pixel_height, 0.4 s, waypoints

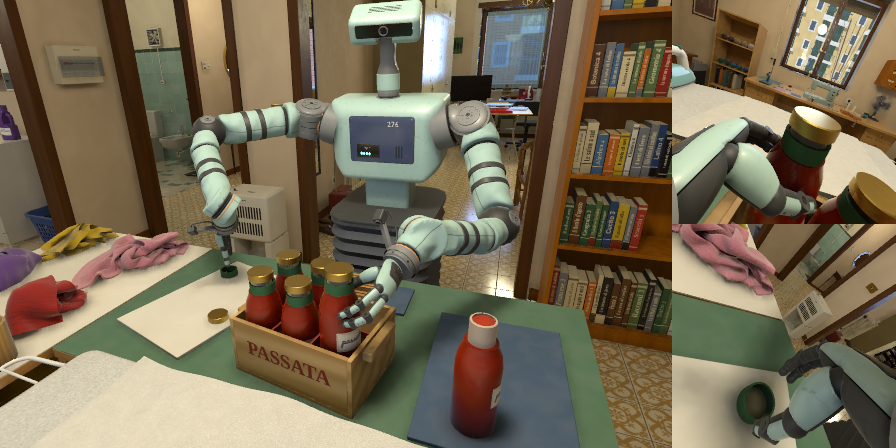R -310 472 1007, 2 100 0, -26 0 97, 55, tips 12 6 105, 18 73 105, 3 73 105. L 0 356 571, -90 42 -13, -14 0 99, 58, tips 13 -4 104, 17 -74 106, 2 -76 105. Base. Camera 534, -1 36 93, 100 3 0

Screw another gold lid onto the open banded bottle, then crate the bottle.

R226256063500500500501t500500500i500500500m500500500 L342323140500500500485t505464493i499523498m501514498 B500500500
